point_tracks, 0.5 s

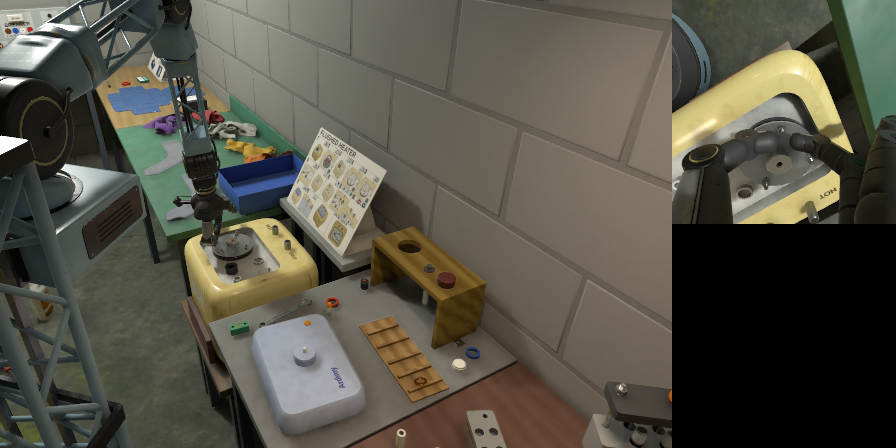R -376 41 1541, 0 77 64, 6 -64 77, 13, tips 0 -19 158, 30 123 159, 0 17 160, -30 124 157. Camera 878, 0 -85 -52
0: (208.4, 205.7, 1.464)
1: (213.5, 239.5, 1.528)
2: (216.1, 232.6, 1.553)
3: (0.000, -0.019, 0.158)
4: (0.030, 0.123, 0.159)
5: (0.000, 0.017, 0.160)
6: (-0.030, 0.124, 0.157)

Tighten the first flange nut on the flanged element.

0: (208.4, 209.5, 1.471)
1: (213.5, 243.2, 1.535)
2: (216.3, 236.3, 1.560)
4: (0.030, 0.126, 0.155)
